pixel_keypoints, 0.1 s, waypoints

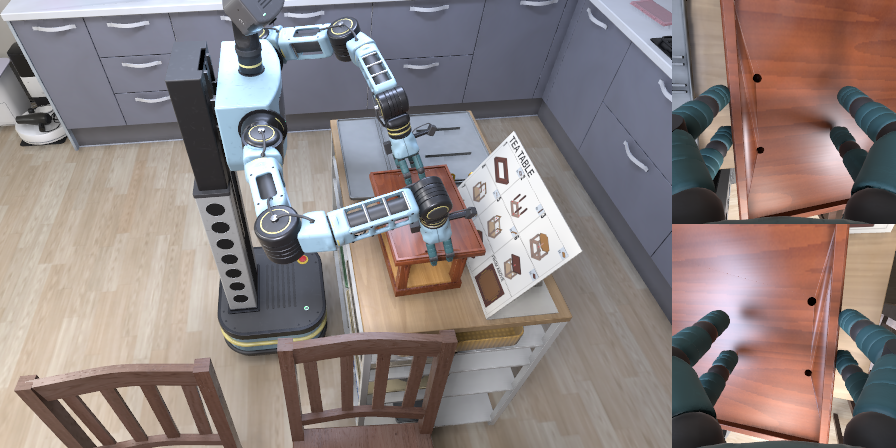R 238 40 1128, 23 41 88, 16 88 -45, 80, tips 19 -48 131, 19 48 131, -19 49 131, -19 -48 132. L 204 -128 1280, 31 75 58, 14 57 -81, 79, tips 18 48 131, 19 -47 131, -19 -49 131, -19 48 131. Base. Camera 1076, 0 -66 -75

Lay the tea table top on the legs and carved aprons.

R596489506593496503602543510t500500500i500486500m500460494r500500500 L564372498578441500570419492t500500500i500518500m500540495r500501500 B500500500
